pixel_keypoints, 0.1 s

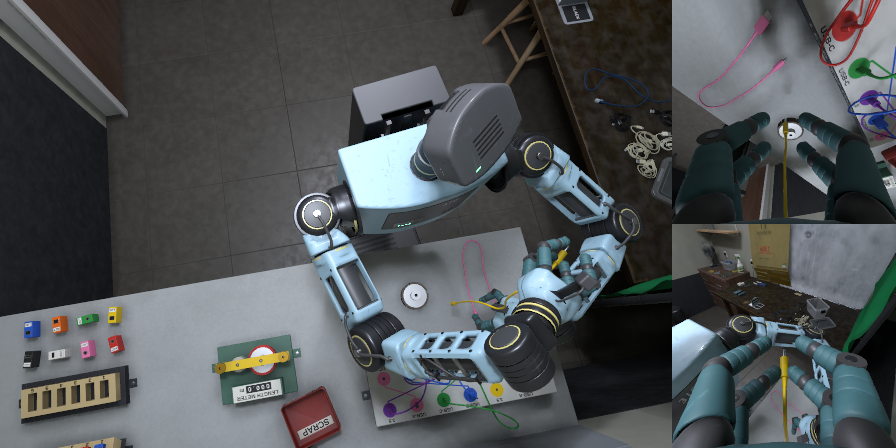R 376 55 660, 61 -55 58, 74 65 -16, 23, tips 19 -20 131, 19 19 131, -19 11 131, -19 -10 130. L 378 223 1014, -23 12 96, -46 86 -22, 29, tips 19 23 131, 19 -22 131, -19 -22 131, -19 22 131. Base. Camera 1209, 0 -25 -97

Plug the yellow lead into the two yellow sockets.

R705621499718536499736561500i500500500m500485493r500516493 L679637500643645499652615501t500499500i500499500m500500500r500500500 B500500500
